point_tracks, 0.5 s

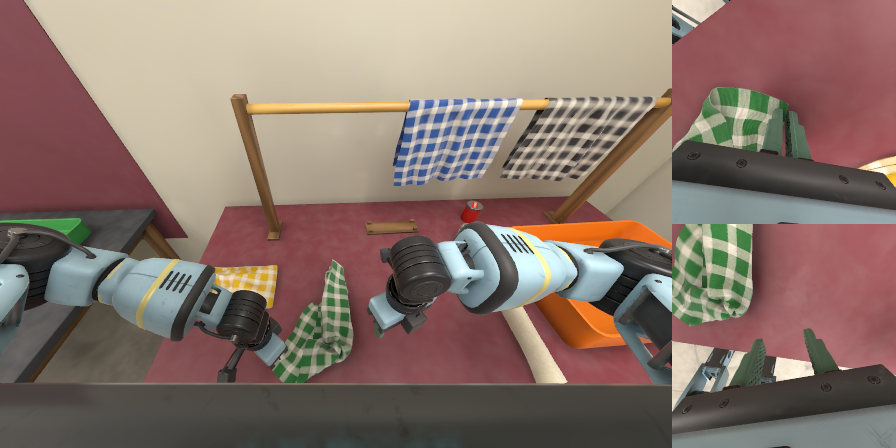R 115 210 468, -1 71 70, 90 -30 32, 50. L -157 322 550, 6 74 67, -80 -36 48, 6. Base. Head 0 45. Camera 1430, 0 -71 -70
0: (403.2, 296.2, 0.383)
1: (376.2, 331.3, 0.457)
2: (403.6, 316.5, 0.479)
10: (256.6, 334.3, 0.470)
11: (267.7, 350.7, 0.556)
12: (274.7, 357.6, 0.544)
base: (0.000, 0.000, 0.000)
head: (0.001, 0.782)

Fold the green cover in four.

0: (403.2, 296.1, 0.383)
1: (376.2, 331.3, 0.457)
2: (403.6, 316.5, 0.479)
10: (257.5, 335.4, 0.469)
11: (269.3, 352.8, 0.554)
12: (274.7, 358.0, 0.544)
